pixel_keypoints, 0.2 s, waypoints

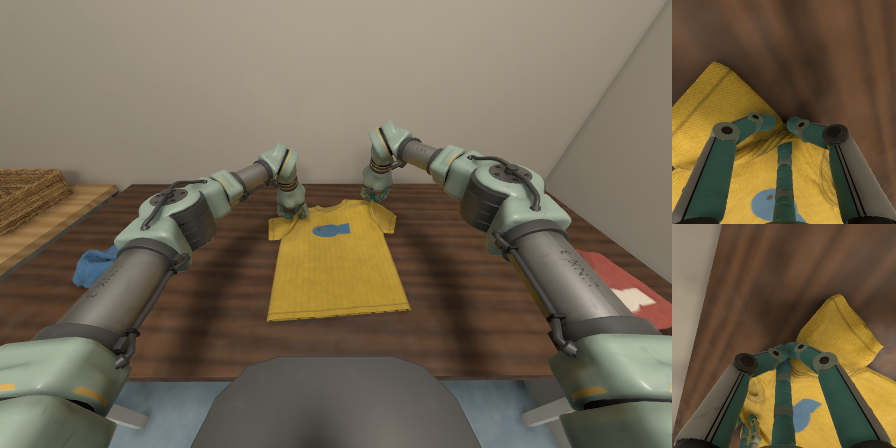R 123 -92 753, 0 45 89, -1 89 -45, 0, tips 0 -2 146, 6 5 148, -8 3 148. L -139 -37 782, 0 52 85, 0 -85 52, 19, tips 0 13 147, 17 -10 146, -18 -9 147. Base. Head 0 40. Camera 1297, 0 -76 -65

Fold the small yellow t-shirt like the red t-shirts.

R541423501534444517536472484t500531474i461477458m540478458 L453451501460478497460489504t500494500i496502500m505502500 B500500500
